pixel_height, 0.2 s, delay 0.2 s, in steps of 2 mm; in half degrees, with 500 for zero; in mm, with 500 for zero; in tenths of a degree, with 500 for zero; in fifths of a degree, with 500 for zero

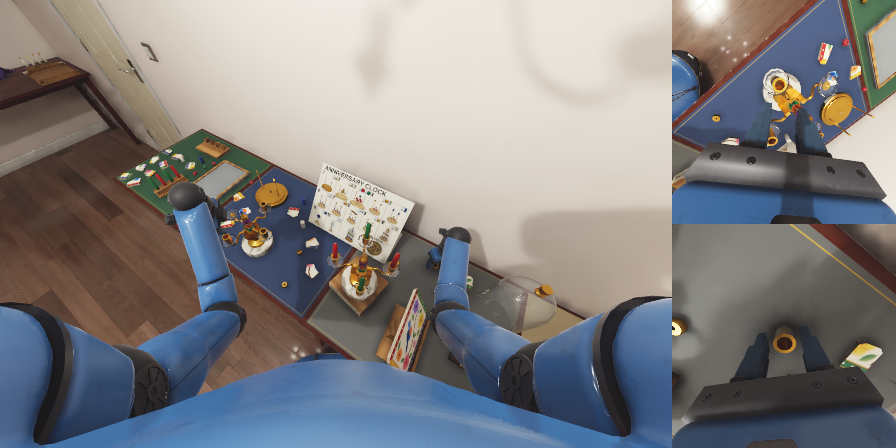R 416 870 406, 1 100 0, 100 -1 10, 45. L -390 623 438, -10 95 28, -15 -29 94, 35. Base. Head -1 54. Camera 1681, 0 81 58, 100 0 0

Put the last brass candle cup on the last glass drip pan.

R433265402500500500477 L220225529 B500500500
